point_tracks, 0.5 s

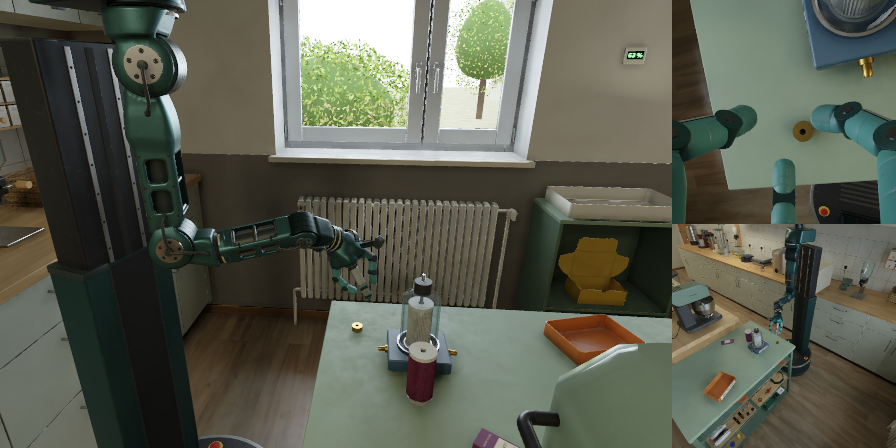R 70 156 1015, 42 80 42, -67 59 -45, 46, tips 0 -31 152, 27 16 152, -27 16 153. Base. Camera 640, 0 -94 -35
0: (343.0, 248.6, 0.964)
1: (371.5, 277.4, 1.029)
2: (354.4, 294.9, 1.000)
3: (0.000, -0.031, 0.152)
4: (0.027, 0.016, 0.152)
5: (-0.027, 0.016, 0.153)
base: (0.000, 0.000, 0.000)

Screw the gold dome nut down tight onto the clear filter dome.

0: (354.3, 267.7, 1.002)
1: (366.3, 302.8, 1.069)
2: (349.3, 315.0, 1.027)
4: (0.027, 0.015, 0.153)
